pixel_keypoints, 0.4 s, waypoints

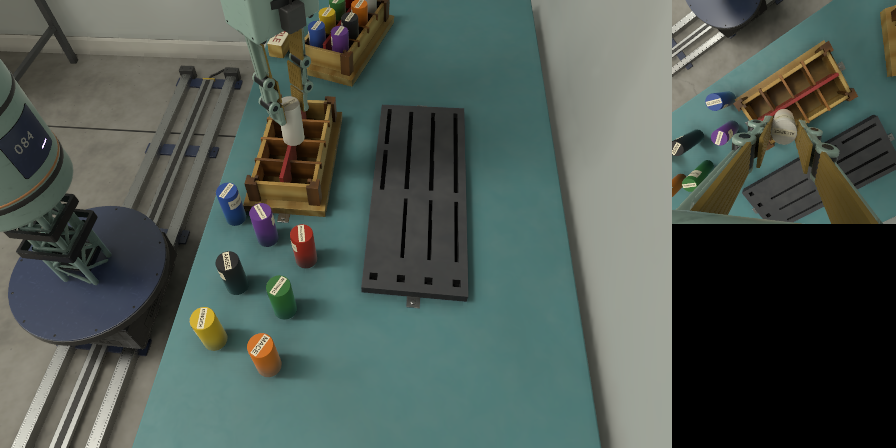R -83 -210 885, 6 58 81, 74 -57 36, 37. Camera 775, -5 -57 -82

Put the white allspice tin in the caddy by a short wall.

R456187556459289548470263553
